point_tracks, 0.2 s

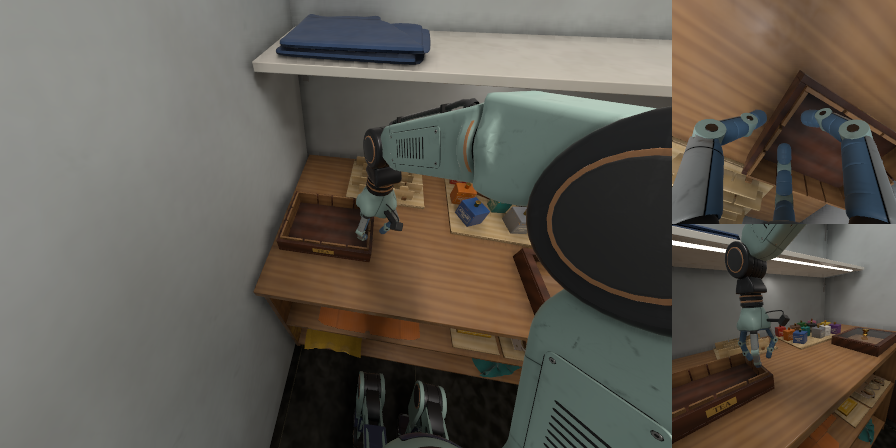R 96 12 615, 0 62 78, -99 -12 10, 46, tips 0 -31 147, 27 15 146, -27 16 147. Base. Camera 565, 0 -62 -78
0: (376.5, 195.9, 0.521)
1: (382.2, 228.8, 0.611)
2: (358.1, 225.8, 0.618)
3: (0.000, -0.031, 0.147)
4: (0.027, 0.015, 0.146)
5: (-0.027, 0.016, 0.147)
base: (0.000, 0.000, 0.000)

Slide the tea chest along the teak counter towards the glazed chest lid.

0: (375.4, 198.4, 0.530)
1: (379.4, 230.2, 0.621)
2: (359.1, 227.6, 0.626)
3: (0.000, -0.026, 0.147)
4: (0.023, 0.013, 0.146)
5: (-0.023, 0.013, 0.147)
